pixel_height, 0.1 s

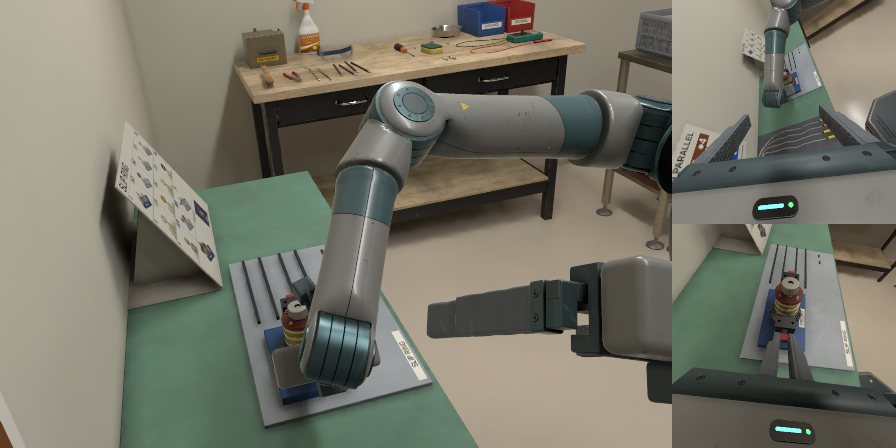R -82 605 695, -18 69 70, 97 0 25, 15. L 115 296 365, -44 57 70, 89 40 23, 128. Base. Camera 685, -4 47 88, 100 8 0

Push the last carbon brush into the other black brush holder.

R313362080500500500493 L520330388500500500500 B500500500
